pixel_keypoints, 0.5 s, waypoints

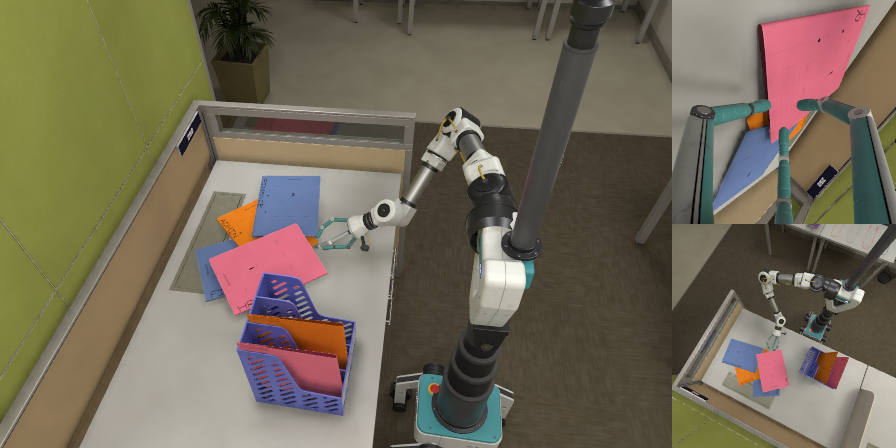R -55 69 1803, -79 36 49, -60 -59 -54, 40, tips 0 -26 199, 22 13 200, -23 13 200. Base. Camera 1452, -4 -67 -74

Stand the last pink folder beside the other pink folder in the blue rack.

R502521522481544521471531520t500500500i500499500m500500500 B500500500
